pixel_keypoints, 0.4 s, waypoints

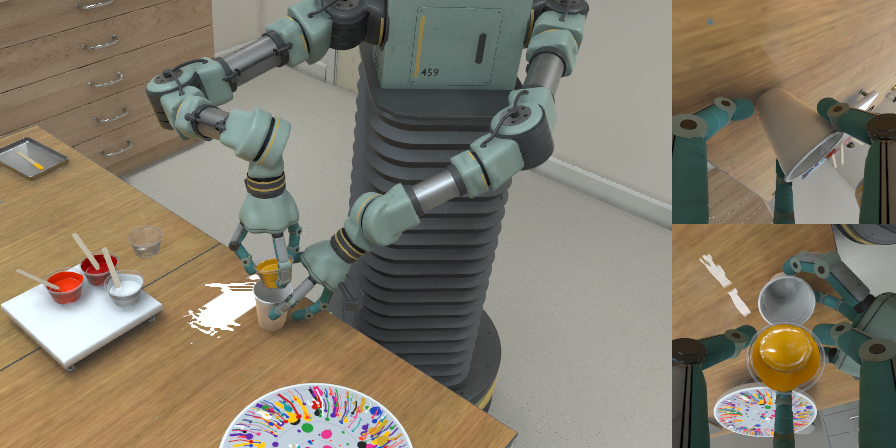R -104 74 1217, 2 85 52, 99 4 -12, 59, tips 0 -37 146, 33 19 146, -33 19 146. L -96 142 1297, -71 64 31, -18 26 -95, 69, tips 0 43 147, 35 -20 147, -38 -22 146. Camera 935, 5 -81 -59

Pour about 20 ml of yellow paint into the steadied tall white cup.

R432473500418564499456566501t500504499i494497498m504497499 L493555500440629505451606495t500497500i501500500m502503499
